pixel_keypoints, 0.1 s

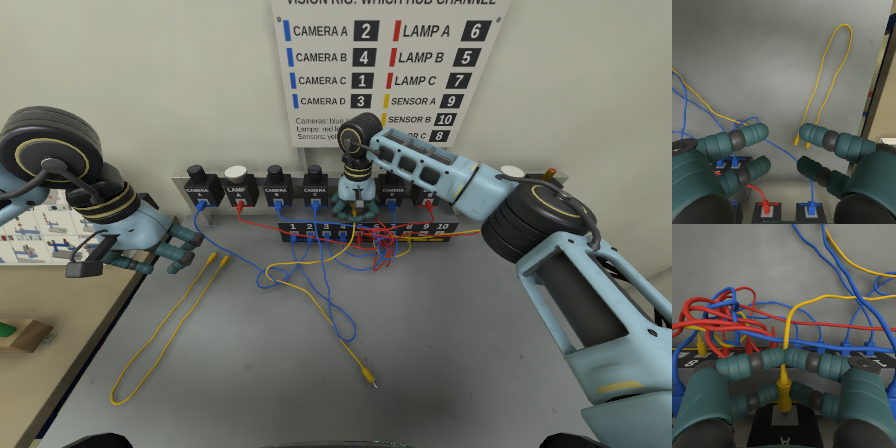R 47 -11 580, 1 72 70, -100 1 0, 0, tips 19 -5 109, 19 6 108, -19 11 107, -19 -11 107. L -290 72 394, 0 69 73, -100 0 0, 25, tips 19 21 109, 19 -21 109, -19 -20 109, -19 20 109. Base. Head 0 47. Camera 572, 0 -68 -73

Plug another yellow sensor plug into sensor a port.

R520430506t500512489i500483483m500485487r500516487 L288487502322560501350560501t500500500i500500500m500500500r500500500 B500500500
